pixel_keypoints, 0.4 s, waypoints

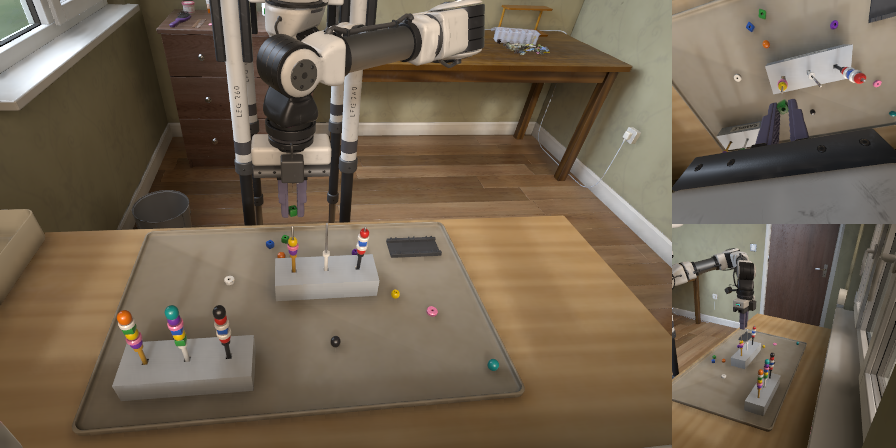R -70 -26 642, -5 77 63, 99 -4 12, 14. Base. Camera 1366, 5 -77 -63

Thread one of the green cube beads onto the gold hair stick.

R454375503450474505461475500 B500500500
